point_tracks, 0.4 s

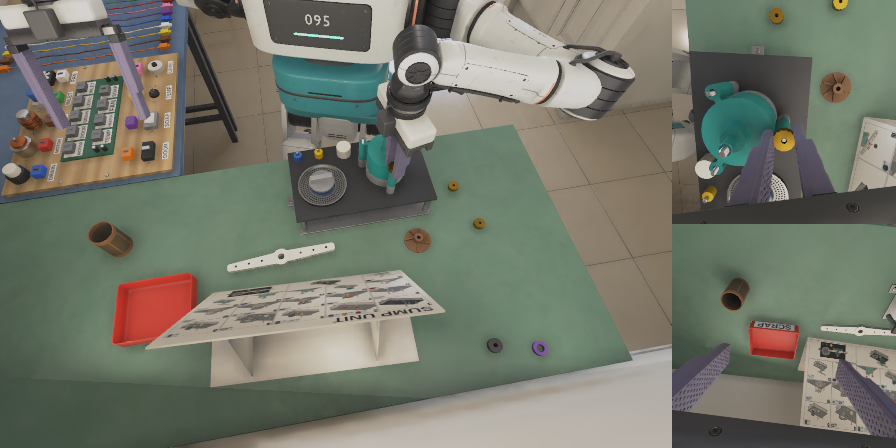R -399 -184 606, 8 82 57, 99 -12 2, 128. L 120 -118 726, 3 44 90, 35 83 -42, 23. Base. Camera 1572, -3 -44 -90
0: (64.3, 36.2, 0.538)
1: (57.0, 119.7, 0.605)
2: (144.6, 109.9, 0.608)
10: (401.8, 124.3, 0.618)
11: (398.5, 173.2, 0.717)
12: (389.5, 156.9, 0.735)
base: (0.000, 0.000, 0.000)

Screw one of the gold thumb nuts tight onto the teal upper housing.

0: (64.5, 36.1, 0.538)
1: (57.2, 119.6, 0.605)
2: (144.7, 109.8, 0.608)
10: (401.7, 124.2, 0.618)
11: (398.5, 176.5, 0.713)
12: (389.4, 153.7, 0.739)
